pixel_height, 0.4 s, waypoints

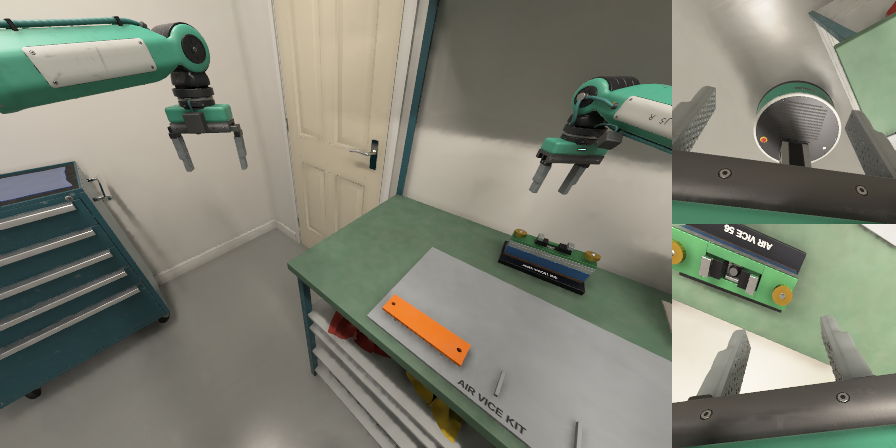R 556 260 530, 1 100 -1, -99 1 13, 60. L -275 184 501, 0 100 0, 99 0 11, 110. Base. Head -6 35. Camera 510, 0 58 82, 100 0 0

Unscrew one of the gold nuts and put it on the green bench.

R530216160500500500500 L216163326500500500500 B500500500
